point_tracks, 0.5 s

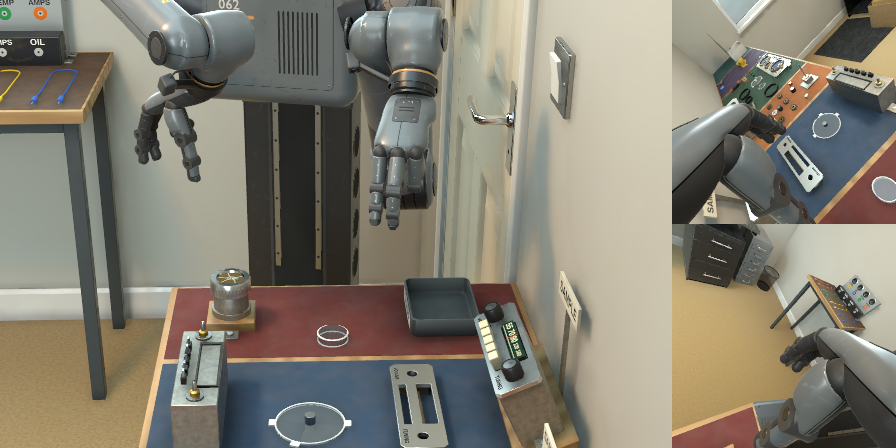R -233 -88 1579, 0 91 42, -70 -30 64, 85, tips 17 -4 124, 28 97 125, 6 98 125, -13 40 67. L 73 -34 1477, 0 91 42, 19 -41 89, 96, tips 17 13 122, 29 -106 123, 6 -107 125, -13 -40 67. Camera 1631, 0 -91 -42
0: (164.5, 78.8, 1.528)
1: (193.1, 170.6, 1.545)
2: (147.8, 151.0, 1.613)
3: (0.017, -0.004, 0.124)
4: (0.028, 0.097, 0.125)
5: (0.006, 0.098, 0.125)
6: (-0.013, 0.040, 0.067)
10: (392.7, 111.0, 1.426)
11: (396.9, 180.6, 1.528)
12: (383.9, 215.3, 1.425)
13: (0.017, 0.013, 0.122)
14: (0.029, -0.106, 0.123)
15: (0.006, -0.107, 0.125)
16: (-0.013, -0.040, 0.067)

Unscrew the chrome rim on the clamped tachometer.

0: (195.3, 121.7, 1.541)
1: (191.9, 216.7, 1.544)
2: (208.0, 187.7, 1.638)
6: (-0.013, 0.040, 0.066)
10: (392.5, 110.9, 1.426)
11: (396.6, 180.5, 1.528)
12: (383.7, 215.2, 1.425)
